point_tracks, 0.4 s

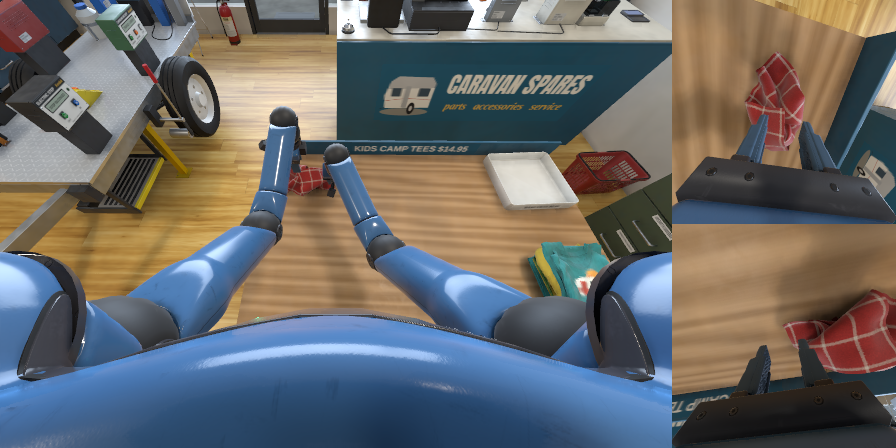R 1 -173 886, 0 12 99, -100 0 0, 40. L -147 -228 846, 0 28 96, 0 -96 28, 44. Base. Head 0 62. Camera 773, 0 -47 -88
0: (335.4, 168.4, 0.767)
1: (342.9, 179.3, 0.886)
2: (327.7, 179.3, 0.886)
10: (290.1, 142.7, 0.731)
11: (296.6, 155.2, 0.855)
12: (295.7, 170.2, 0.837)
base: (0.000, 0.000, 0.000)
head: (0.001, 1.082)

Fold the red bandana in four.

0: (337.4, 167.2, 0.791)
1: (344.7, 181.0, 0.908)
2: (329.9, 181.0, 0.909)
10: (293.0, 145.5, 0.760)
11: (298.8, 161.0, 0.881)
12: (297.9, 172.7, 0.861)
